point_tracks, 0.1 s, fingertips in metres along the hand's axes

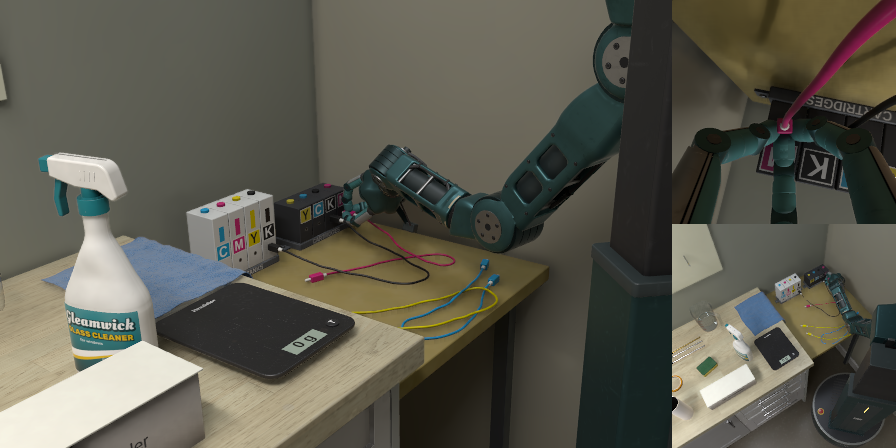R 28 -31 1628, -56 31 77, -81 1 -59, 2, tips 0 -12 152, 12 7 152, -1 1 146. Base. Camera 607, -3 -93 -36
0: (383.8, 188.1, 1.535)
1: (353.0, 207.9, 1.634)
2: (344.5, 207.9, 1.621)
3 thumb: (0.000, -0.012, 0.152)
4 index: (0.012, 0.007, 0.152)
5 middle: (-0.001, 0.001, 0.146)
base: (0.000, 0.000, 0.000)

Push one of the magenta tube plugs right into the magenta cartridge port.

0: (379.8, 189.0, 1.541)
1: (353.3, 208.5, 1.647)
2: (336.6, 208.4, 1.621)
3 thumb: (0.000, 0.014, 0.134)
4 index: (-0.021, -0.012, 0.125)
5 middle: (0.019, -0.012, 0.128)
